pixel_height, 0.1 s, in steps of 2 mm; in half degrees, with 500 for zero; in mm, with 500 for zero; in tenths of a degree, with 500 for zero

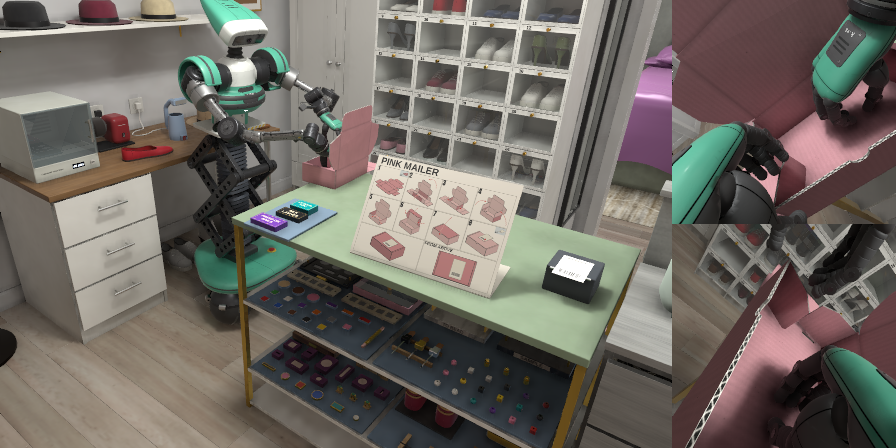R 2 727 1922, 13 99 -7, 64 -3 77, 17, tips 15 34 122, 20 64 124, 4 68 125, -13 68 122, -27 70 109. L 3 651 2066, 3 100 -2, -82 3 57, 50, tips 15 -18 124, 21 -87 126, 4 -78 125, -13 -80 122, -27 -82 109. Base. Camera 1594, 1 44 90, 100 -3 0

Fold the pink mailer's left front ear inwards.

R330179425499500502509t500493502i501504501m500500499l500500500 L333145472492502489533t500519501i500485499m500481500r500484500l500486497 B500500500
